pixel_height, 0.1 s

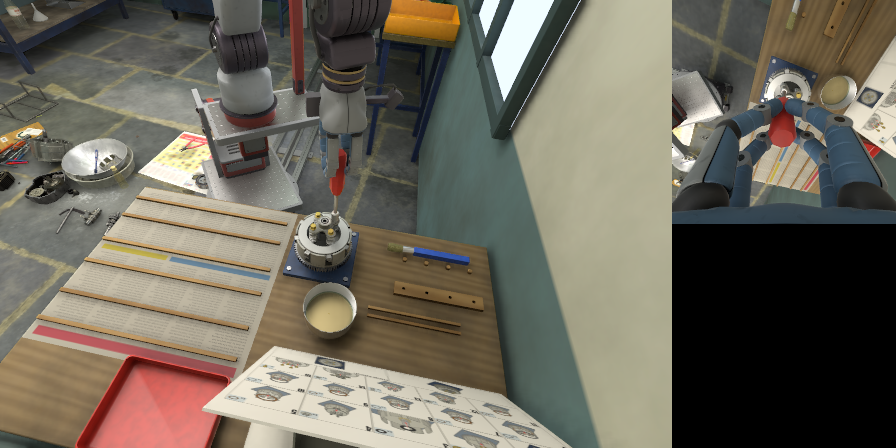R 24 369 437, 1 100 0, 18 0 -98, 2, tips 19 -9 146, 18 9 146, -18 9 146, -18 -7 146. Camera 626, 4 77 64, 100 -5 0

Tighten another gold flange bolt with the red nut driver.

R337165257500558500499t500500500i500499500m500499500r500501500
